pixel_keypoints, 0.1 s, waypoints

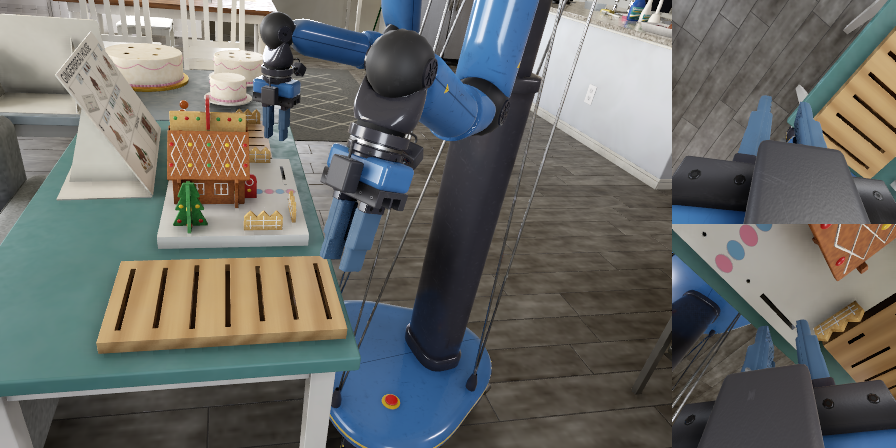R -138 -209 1167, -8 86 50, -94 -23 25, 26. L 8 36 600, -28 93 22, -63 -35 69, 26. Base. Camera 549, 9 -86 -50

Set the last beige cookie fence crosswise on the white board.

R433273557439351552425344558 L535399500 B500500500
